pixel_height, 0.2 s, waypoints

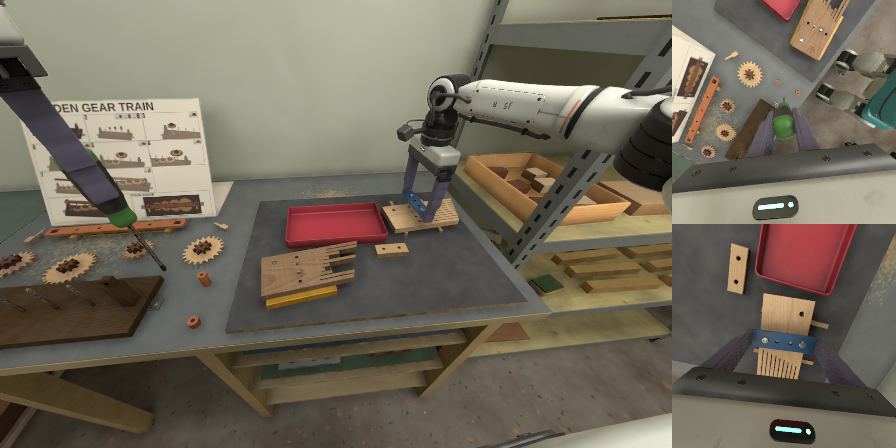R 216 350 489, 0 100 0, -21 0 98, 111. L -299 147 244, 0 100 0, 75 0 -66, 31. Base. Camera 424, 0 65 76, 100 0 0

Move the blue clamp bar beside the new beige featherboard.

R415203071500500500490 L096184278500500500469
